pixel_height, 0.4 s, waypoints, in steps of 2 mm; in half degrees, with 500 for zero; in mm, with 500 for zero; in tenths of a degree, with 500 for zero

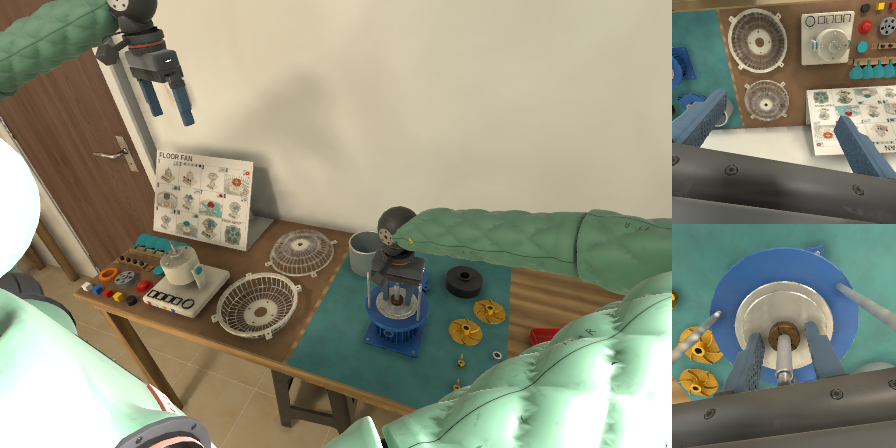R 91 670 602, 0 100 0, -93 0 37, 42. L -358 236 739, 0 100 0, -78 0 63, 110. Base. Camera 1571, -5 59 81, 100 8 0

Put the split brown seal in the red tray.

R396294454500500500475 L171113667 B500500500
